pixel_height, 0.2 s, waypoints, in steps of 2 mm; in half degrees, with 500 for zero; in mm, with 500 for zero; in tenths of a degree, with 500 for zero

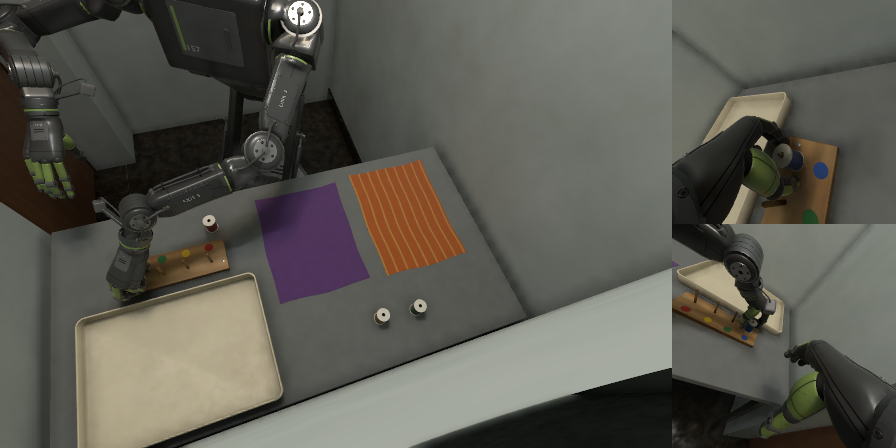R -555 749 481, 2 99 -15, 11 -15 -98, 96, tips 15 -12 123, 21 106 124, 4 106 125, -13 107 122, -28 104 102. L -415 884 269, 1 100 1, 45 -1 90, 47, tips 15 -16 125, 23 -78 125, 6 -78 125, -10 -41 62, -22 -40 57. Base. Camera 1703, 8 89 45, 100 -9 0

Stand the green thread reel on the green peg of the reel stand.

R074174477t500500500 L133277419499497500500t500500500i500500500m500500500r500500502l500500502 B500500500
